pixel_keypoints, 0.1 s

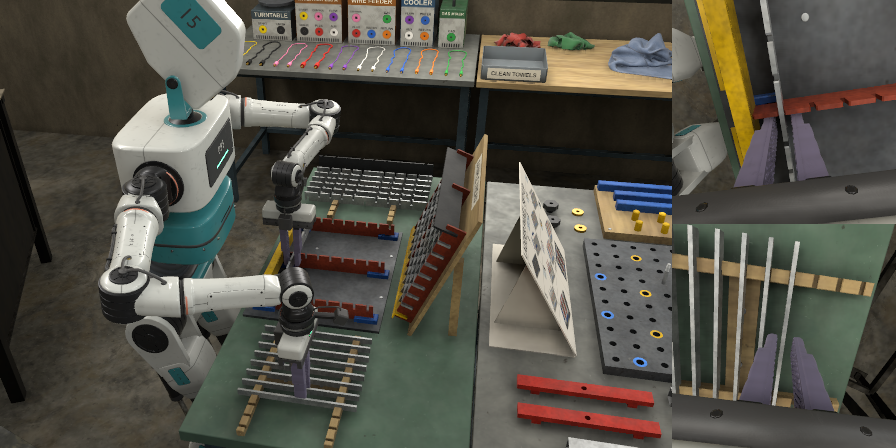R -69 335 1372, 2 84 54, -22 53 -82, 18. L -115 95 1772, 2 84 54, 98 10 -19, 18. Base. Camera 1082, -2 -84 -54

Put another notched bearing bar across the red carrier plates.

R462677500 L453490497463548497449546497 B500500500
